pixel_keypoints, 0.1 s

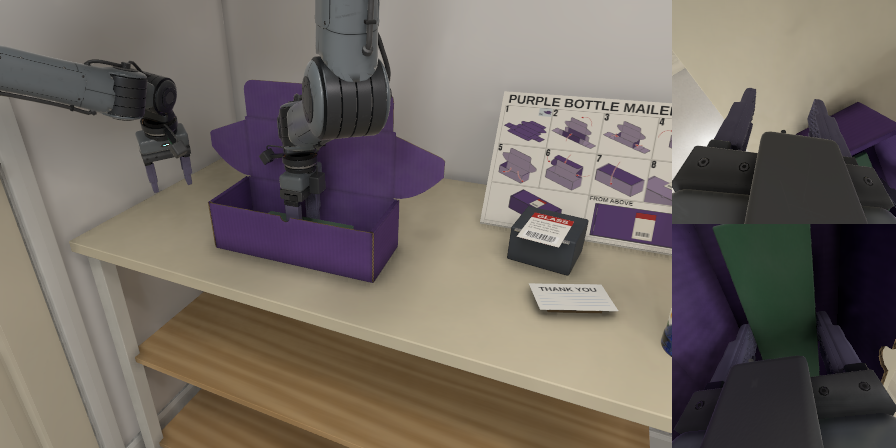R -65 -2 1080, 3 88 47, -41 44 -80, 68. L -355 -93 1115, -5 74 67, 90 -26 36, 60. Base. Camera 567, -3 -88 -47

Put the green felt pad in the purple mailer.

R465437513477502510460529515 L326363500
